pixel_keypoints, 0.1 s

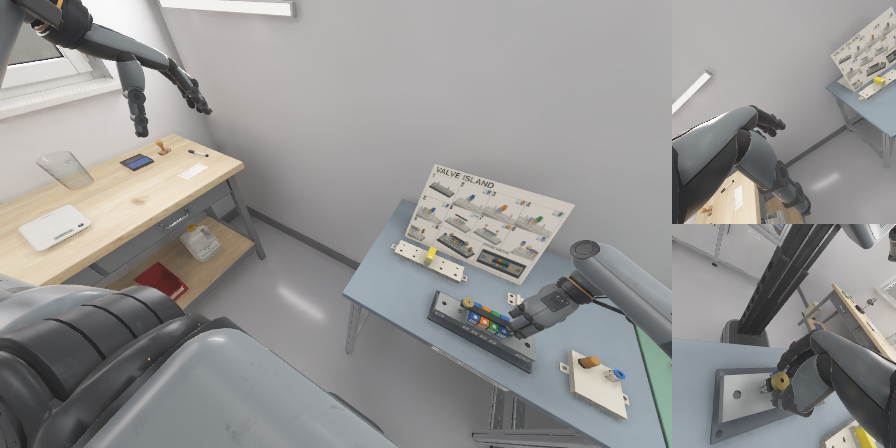R 488 269 584, 0 67 74, -93 26 -24, 29, tips 16 24 123, 26 70 124, 6 68 123, -13 40 63. L -295 -195 408, 0 68 74, -51 63 -58, 96, tips 17 13 122, 29 -106 123, 6 -107 125, -18 -107 121. Base. Camera 720, 0 -68 -73

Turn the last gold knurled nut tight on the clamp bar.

R718625502687639515683666485t500499500i500501500m500502501r500500503 L294210501306357501365324501 B500500500
